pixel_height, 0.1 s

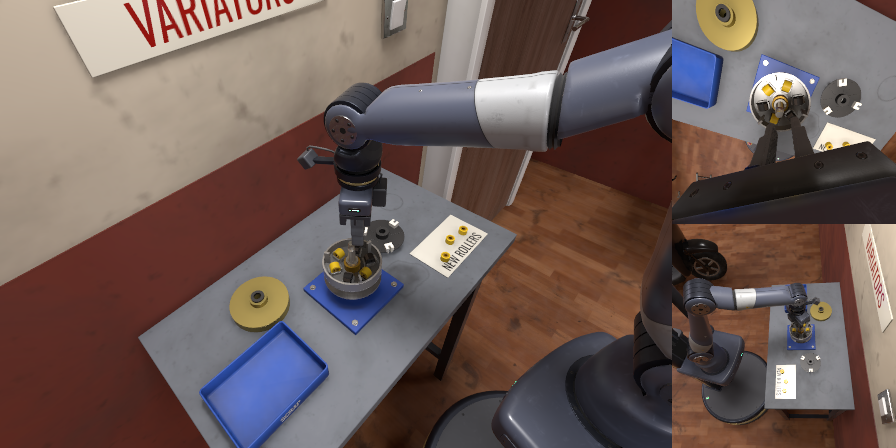R 11 458 432, -1 100 1, 13 -1 99, 22. Camera 631, -4 71 70, 100 6 0

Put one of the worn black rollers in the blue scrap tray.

R367238152500461500500
